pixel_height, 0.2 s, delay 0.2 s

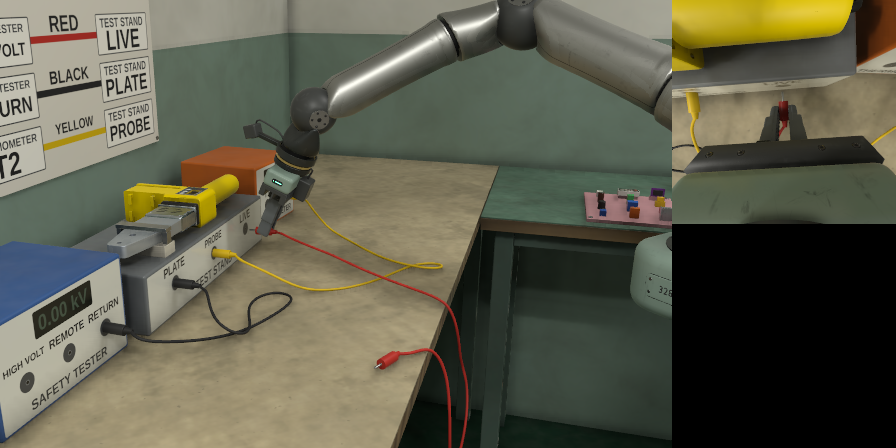R -120 382 1192, -38 92 13, 26 -3 96, 13. Base. Camera 439, 0 30 95, 100 0 0

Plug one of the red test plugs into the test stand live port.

R260225057500500500487 B500500500
